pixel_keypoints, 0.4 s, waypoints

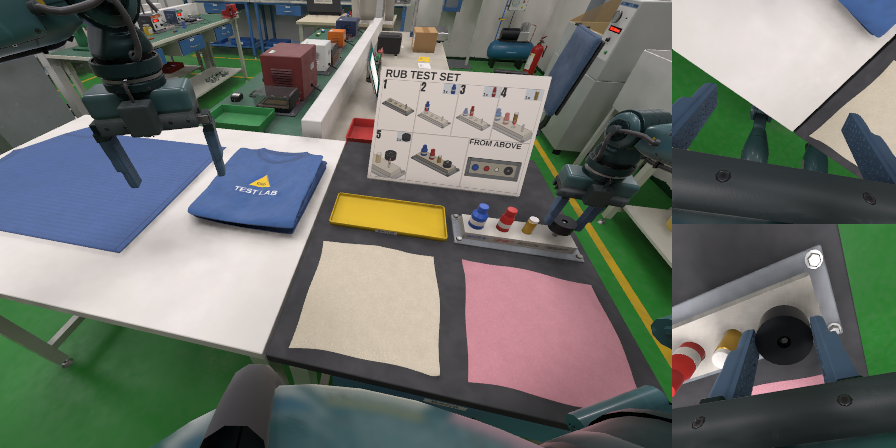R 493 -5 601, 0 72 70, 94 24 -25, 45. L -236 -77 415, 0 72 69, 97 -17 18, 110. Base. Camera 1280, 0 -72 -69

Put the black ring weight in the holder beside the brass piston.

R758432513709495509737504514 L303294500 B500500500
